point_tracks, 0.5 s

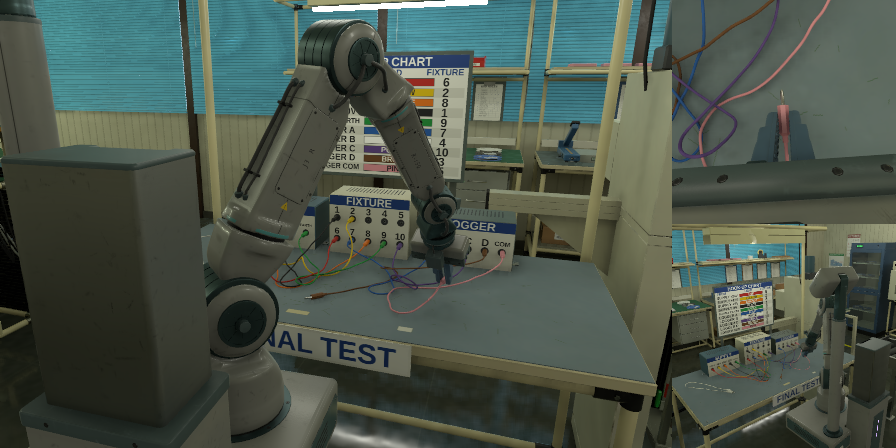R 237 116 1063, 24 71 66, 87 14 -47, 10. Base. Camera 466, 0 -96 -28
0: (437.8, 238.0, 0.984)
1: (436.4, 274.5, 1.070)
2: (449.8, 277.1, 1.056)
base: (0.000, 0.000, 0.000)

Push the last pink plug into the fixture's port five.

0: (414.1, 196.8, 1.071)
1: (413.8, 233.8, 1.157)
2: (422.1, 234.9, 1.149)
